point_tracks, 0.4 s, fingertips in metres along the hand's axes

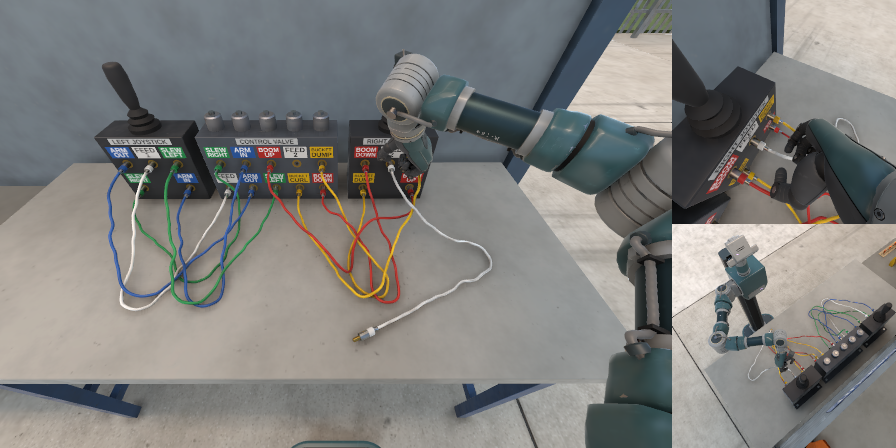R 129 -137 597, -37 29 88, 93 15 34, 13, tips 17 28 107, 17 67 108, 6 44 74, -10 41 66, -21 39 59. Base. Head 0 47. Camera 520, 0 -68 -73
0: (427.8, 131.5, 0.491)
1: (385.6, 161.3, 0.591)
2: (397.9, 164.7, 0.602)
3 thumb: (0.017, 0.028, 0.107)
4 index: (0.017, 0.067, 0.108)
5 middle: (0.006, 0.044, 0.074)
6 ring: (-0.010, 0.041, 0.066)
7 little: (-0.021, 0.039, 0.059)
base: (0.000, 0.000, 0.000)
head: (0.000, 0.821)

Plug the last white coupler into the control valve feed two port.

0: (440.3, 151.5, 0.447)
1: (390.9, 191.5, 0.529)
2: (400.5, 188.5, 0.548)
4 index: (0.017, 0.067, 0.107)
7 little: (-0.021, 0.040, 0.059)
base: (0.000, 0.000, -0.001)
